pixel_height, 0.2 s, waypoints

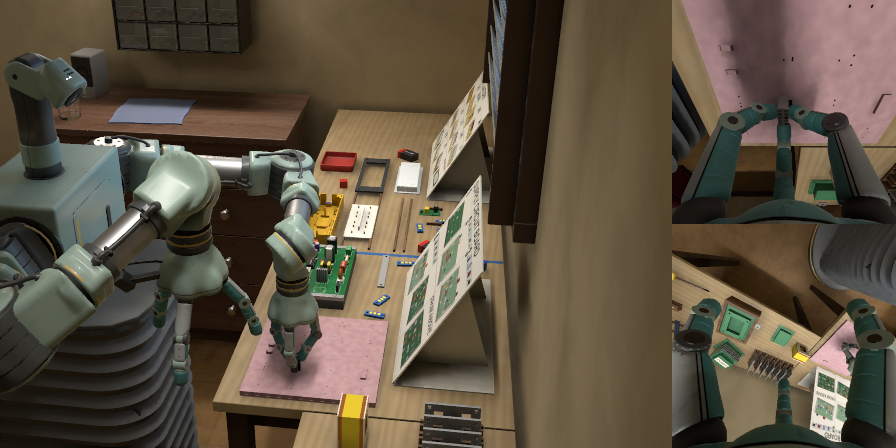R -193 667 952, 0 100 0, 14 0 99, 142, tips 0 -82 147, 71 41 147, -71 41 147. L -83 950 1302, 0 100 0, 93 0 37, 14, tips 0 14 147, 13 -8 147, -13 -8 147. Base. Camera 984, 0 46 89, 100 0 0

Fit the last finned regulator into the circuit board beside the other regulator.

R198338318500500500500 L293355035500500500486t500496497i496503497m505503497 B500500500
